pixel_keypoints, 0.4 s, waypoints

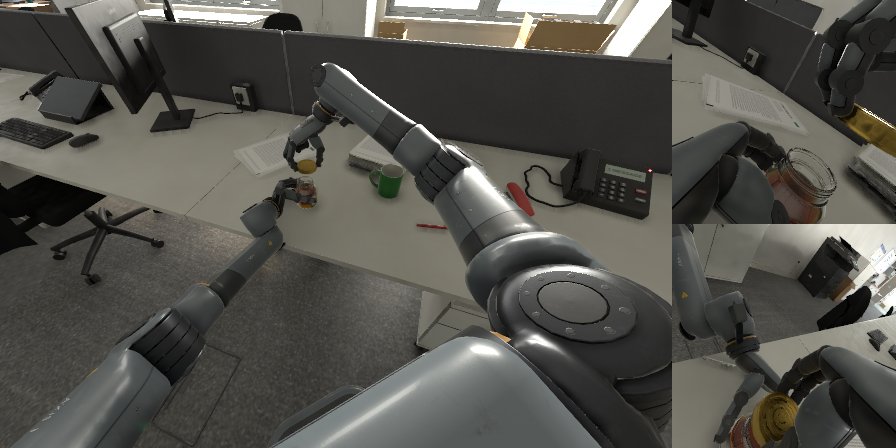R -87 -177 699, 1 67 74, -99 13 -10, 50, tips 17 12 124, 26 79 125, 6 79 124, -13 42 57. L -106 -110 795, 77 -9 63, 53 64 -56, 73, tips 17 5 124, 27 -84 125, 6 -85 125, -16 -85 121. Camera 1303, 0 -66 -75

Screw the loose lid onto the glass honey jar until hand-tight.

R461354529474410525457413529t506545486i498476495m500479494r500499501 L434450500473461504463440497t500499500i500508500m500504500r500508500
